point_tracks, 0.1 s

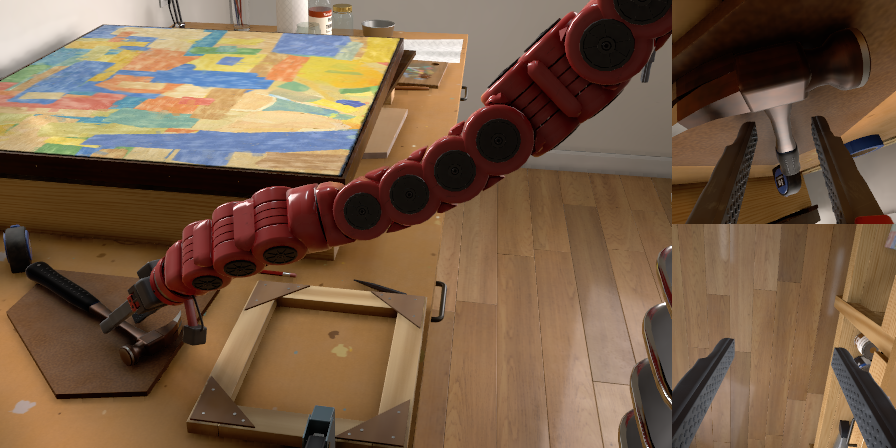R 493 -263 1342, 0 88 47, -98 -8 16, 80. L -316 144 1142, -64 44 63, -63 17 -76, 44. Camera 698, 0 -88 -47
0: (628.8, 2.8, 1.286)
1: (646.7, 74.0, 1.334)
2: (587.1, 71.1, 1.350)
10: (162.9, 288.4, 1.066)
11: (104.5, 325.3, 1.118)
12: (140.8, 313.7, 1.166)

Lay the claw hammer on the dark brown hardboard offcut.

0: (628.7, 2.8, 1.286)
1: (646.6, 74.0, 1.334)
2: (587.0, 71.1, 1.350)
10: (162.4, 268.9, 1.048)
11: (98.1, 308.4, 1.094)
12: (144.6, 294.3, 1.155)
